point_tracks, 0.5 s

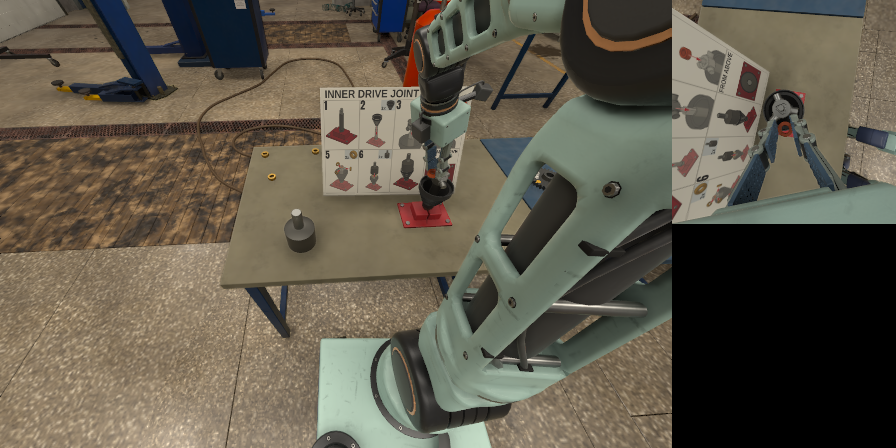R 246 -141 590, 32 44 84, 46 70 -54, 23. Base. Head 0 53. Camera 589, 0 -61 -79
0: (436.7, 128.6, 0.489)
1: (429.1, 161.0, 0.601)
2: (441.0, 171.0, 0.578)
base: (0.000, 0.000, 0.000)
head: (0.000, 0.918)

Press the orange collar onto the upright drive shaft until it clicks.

0: (447.3, 129.4, 0.508)
1: (441.1, 163.2, 0.615)
2: (446.6, 167.7, 0.604)
